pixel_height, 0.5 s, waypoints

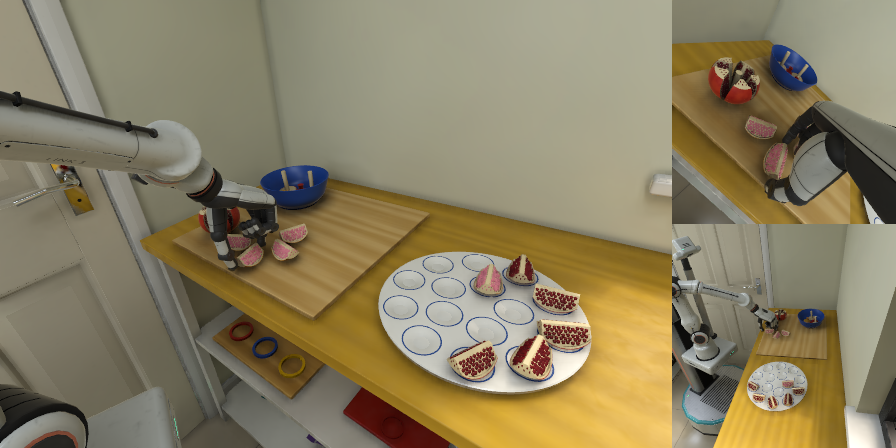R -230 403 646, -1 100 -1, 47 1 88, 48, tips 21 19 177, 21 114 178, 9 62 105, -14 57 94, -30 55 85. Base. Camera 452, -4 48 88, 100 9 0

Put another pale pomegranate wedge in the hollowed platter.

R247251044500500500475t501513499i501487499m500500495r500500496l501500496 B500500500
